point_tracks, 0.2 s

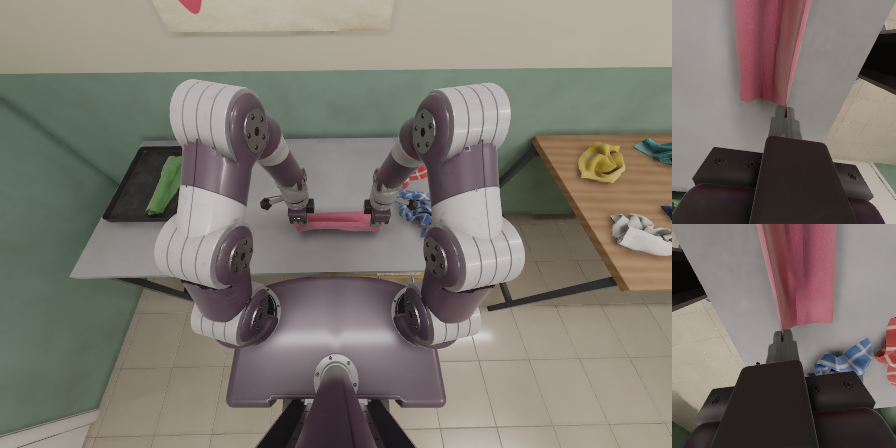R 130 -5 753, 0 48 88, -1 -88 48, 2. L -111 -7 749, 0 48 88, 0 88 -48, 2. Base. Head 0 62. Camera 1565, 0 -47 -88
0: (380.0, 201.3, 0.647)
1: (373.9, 224.2, 0.747)
2: (373.3, 218.6, 0.758)
10: (296.4, 200.5, 0.643)
11: (301.6, 223.8, 0.743)
12: (302.1, 218.1, 0.754)
base: (0.000, 0.000, 0.000)
head: (0.001, 1.083)

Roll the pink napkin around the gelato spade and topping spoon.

0: (379.2, 193.2, 0.657)
1: (373.7, 217.7, 0.755)
2: (373.2, 212.7, 0.765)
10: (297.5, 191.8, 0.652)
11: (302.1, 216.6, 0.750)
12: (302.5, 211.7, 0.761)
